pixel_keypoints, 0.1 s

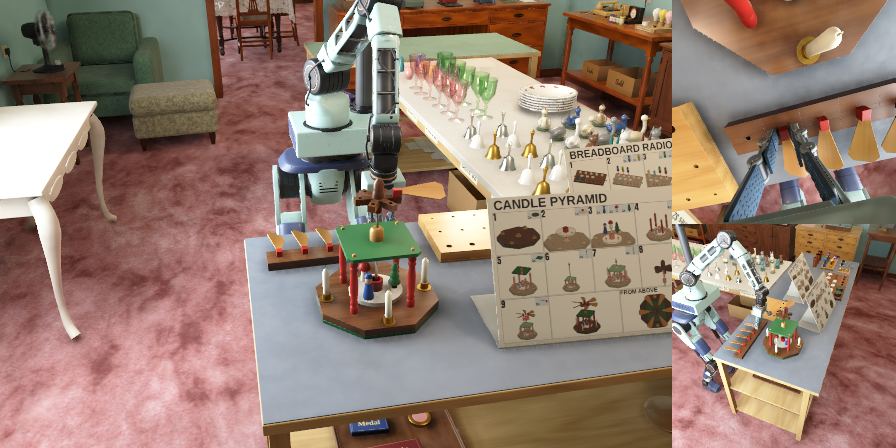R 111 32 1584, -1 81 59, -98 10 -15, 24. Base. Camera 794, -2 -89 -45

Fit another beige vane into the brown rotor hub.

R545459500548517499537518501 B500500500
